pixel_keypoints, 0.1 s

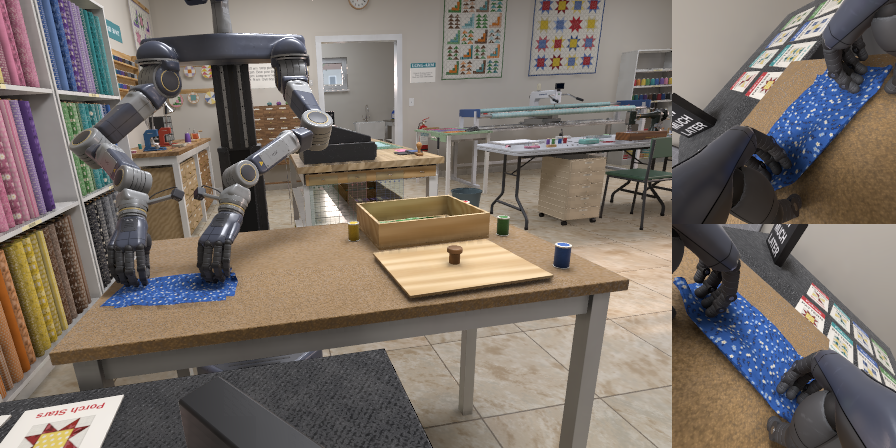R -437 120 902, 6 97 23, 23 21 -95, 29, tips 16 27 123, 21 70 125, 4 71 125, -13 71 121, -28 73 109. L -270 112 899, 3 98 22, 29 -22 93, 32, tips 15 -25 124, 21 -71 125, 4 -72 125, -13 -69 122, -28 -71 109. Base. Camera 360, -5 -96 -28

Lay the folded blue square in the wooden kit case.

R299501500311571503305584496t499499501i500500501m500500500r500496500l500495500 L376495499386567495375578502t500496499i500503500m500502500r500502500l501502500 B500500500
